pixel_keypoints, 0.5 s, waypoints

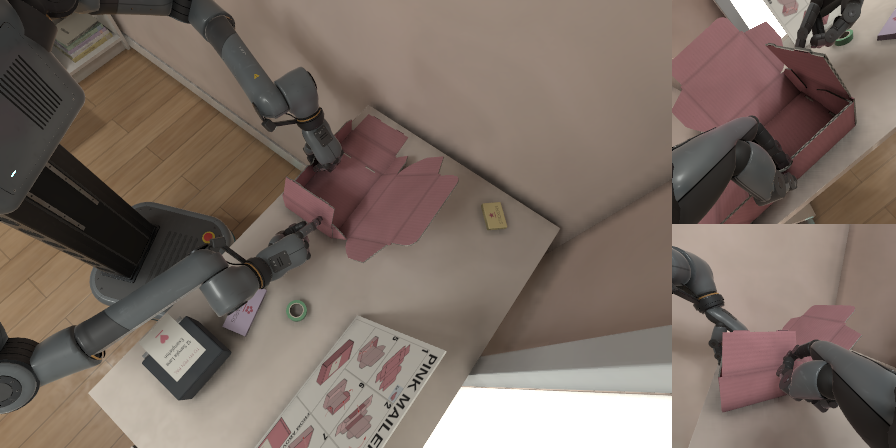R -91 22 868, 10 -30 95, 93 -31 -19, 0, tips 35 77 94, 29 109 121, 6 40 65, -13 37 60. L -44 -143 968, -13 30 95, -72 -69 12, 0, tips 17 -29 123, 23 -43 122, 6 -42 122, -13 -48 121. Base. Camera 878, 1 -38 -92

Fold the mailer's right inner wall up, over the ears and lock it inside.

R454531514461506512469502512t500500500i500502499m500500500r500500500 L486383505477412505485422504t504472490i499514492m500505497r500500500 B500500500
